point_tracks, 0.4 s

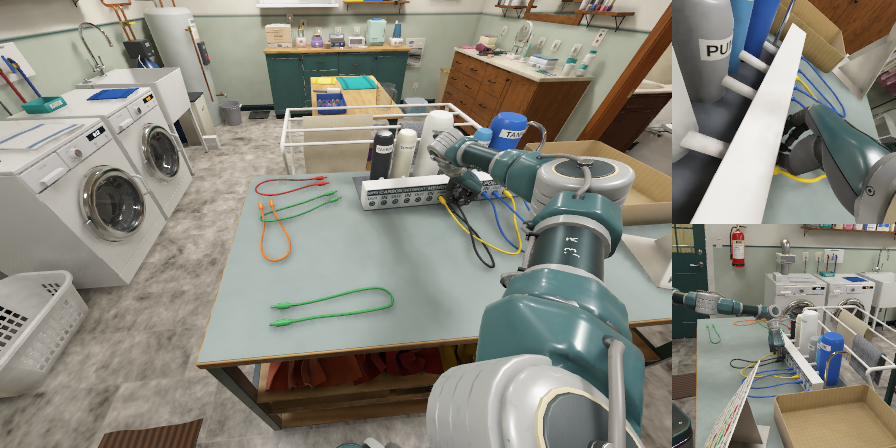R 379 -77 785, -3 66 75, 100 1 3, 16, tips 13 31 124, 25 62 125, 2 63 126, -10 43 57, -22 41 51. Base. Head -36 43. Camera 1380, 0 -73 -68
0: (470.7, 167.4, 0.695)
1: (448.4, 198.6, 0.785)
2: (459.6, 198.8, 0.786)
3: (0.013, 0.031, 0.124)
4: (0.025, 0.062, 0.125)
5: (0.002, 0.063, 0.126)
6: (-0.010, 0.043, 0.057)
7: (-0.022, 0.041, 0.051)
base: (0.000, 0.000, 0.000)
head: (-0.627, 0.749)

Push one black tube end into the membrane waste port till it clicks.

0: (472.9, 173.5, 0.677)
1: (450.0, 202.5, 0.774)
2: (463.9, 203.8, 0.769)
3: (0.015, 0.028, 0.124)
4: (0.023, 0.065, 0.125)
5: (0.006, 0.064, 0.126)
6: (-0.010, 0.041, 0.064)
7: (-0.022, 0.040, 0.057)
base: (0.000, 0.000, -0.001)
